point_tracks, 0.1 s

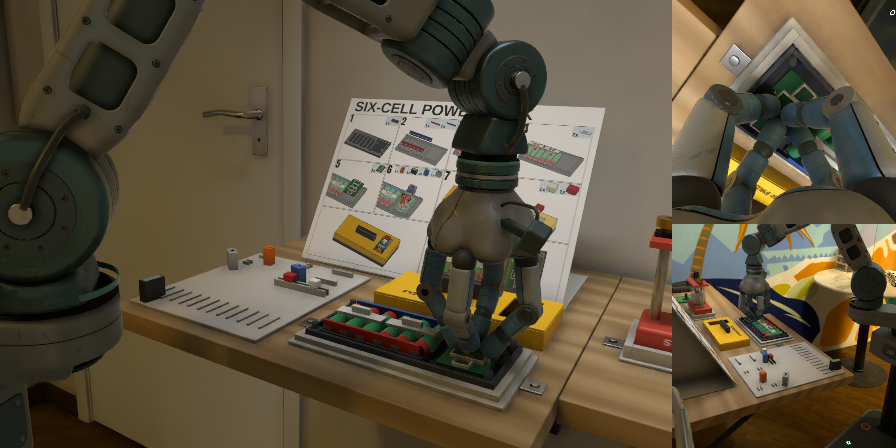R 143 118 609, -2 97 25, -84 -15 52, 16, tips 0 -18 157, 9 0 151, 0 17 158, -10 0 151. Base. Camera 1095, 2 -97 -24
0: (481.6, 224.8, 0.579)
1: (489.0, 340.4, 0.599)
2: (455.7, 331.7, 0.618)
3: (0.000, -0.018, 0.157)
4: (0.009, 0.000, 0.151)
5: (0.000, 0.017, 0.158)
6: (-0.010, 0.000, 0.151)
base: (0.000, 0.000, 0.000)

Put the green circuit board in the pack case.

0: (481.7, 224.7, 0.579)
1: (493.9, 341.5, 0.596)
2: (451.4, 330.4, 0.621)
3: (0.000, -0.024, 0.158)
4: (0.023, 0.000, 0.157)
5: (0.000, 0.023, 0.158)
6: (-0.024, 0.000, 0.157)
